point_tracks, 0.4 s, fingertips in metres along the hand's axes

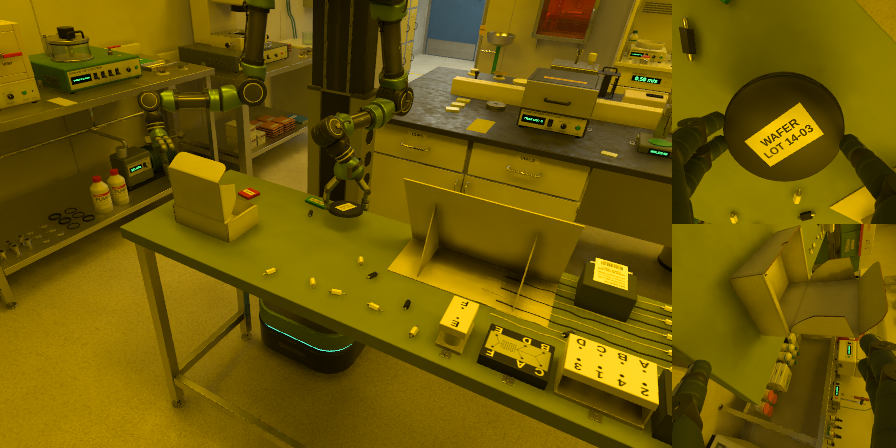R -547 -197 1486, 45 77 -45, 24 -59 -77, 126, tips 0 -75 146, 12 74 147, -12 74 147. L 31 -59 1402, -7 92 39, 100 6 4, 99, tips 0 58 145, 12 -59 146, -12 -57 147. Base. Camera 1608, 4 -85 -52
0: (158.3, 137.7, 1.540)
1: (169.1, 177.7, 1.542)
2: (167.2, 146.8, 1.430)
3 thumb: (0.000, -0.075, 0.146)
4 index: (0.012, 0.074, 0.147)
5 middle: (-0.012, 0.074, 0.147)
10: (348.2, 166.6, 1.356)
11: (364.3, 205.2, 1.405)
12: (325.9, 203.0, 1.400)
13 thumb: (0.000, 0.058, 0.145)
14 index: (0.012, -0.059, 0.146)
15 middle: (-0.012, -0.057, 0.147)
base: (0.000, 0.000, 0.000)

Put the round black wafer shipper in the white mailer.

0: (158.2, 137.3, 1.541)
1: (169.0, 177.3, 1.543)
2: (167.1, 146.5, 1.431)
10: (320.2, 164.6, 1.343)
11: (332.5, 205.6, 1.381)
12: (300.0, 199.1, 1.399)
13 thumb: (0.000, 0.052, 0.146)
14 index: (0.012, -0.056, 0.147)
15 middle: (-0.012, -0.051, 0.147)
